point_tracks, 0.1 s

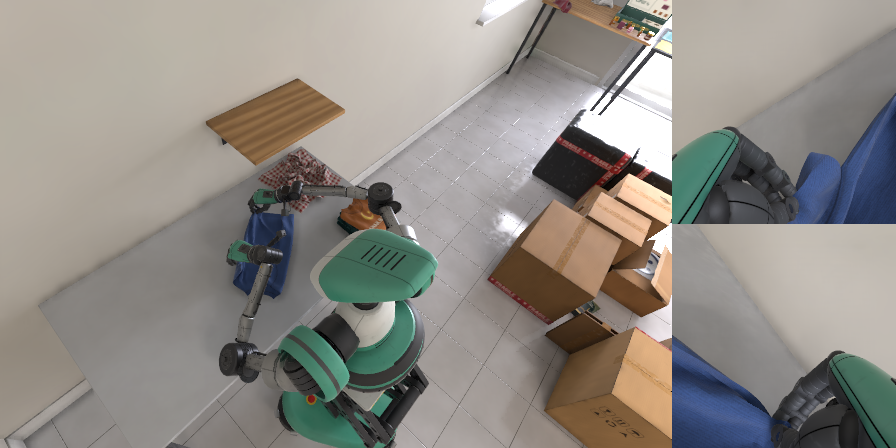R -335 -51 1457, -43 51 74, -90 -31 -31, 0, tips 14 44 122, 17 57 125, 4 54 125, -13 49 122, -28 52 110. L -347 122 1268, -30 48 83, 83 56 -2, 0, tips 16 -46 122, 19 -59 126, 3 -53 124, -13 -50 122, -28 -52 110. Base. Camera 1225, 11 -58 -80
0: (263.2, 194.4, 1.368)
1: (257.5, 211.5, 1.461)
2: (252.9, 210.0, 1.454)
3: (0.014, 0.044, 0.122)
4: (0.017, 0.057, 0.125)
5: (0.004, 0.054, 0.125)
6: (-0.013, 0.049, 0.122)
7: (-0.028, 0.052, 0.110)
10: (242.6, 242.4, 1.169)
11: (242.1, 258.0, 1.268)
12: (237.6, 254.9, 1.268)
13: (0.016, -0.046, 0.122)
14: (0.019, -0.059, 0.126)
15: (0.003, -0.053, 0.124)
16: (-0.013, -0.050, 0.122)
17: (-0.028, -0.052, 0.110)
base: (0.000, 0.000, 0.000)

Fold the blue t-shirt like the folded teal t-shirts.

0: (266.5, 195.5, 1.373)
1: (259.1, 212.0, 1.463)
2: (254.6, 210.4, 1.456)
3: (0.019, 0.070, 0.109)
4: (0.019, 0.037, 0.117)
5: (0.005, 0.045, 0.120)
7: (-0.028, 0.051, 0.110)
10: (250.5, 245.2, 1.175)
11: (248.4, 259.8, 1.274)
12: (244.1, 256.5, 1.274)
13: (0.019, -0.072, 0.108)
14: (0.020, -0.036, 0.117)
15: (0.004, -0.046, 0.121)
17: (-0.027, -0.052, 0.110)
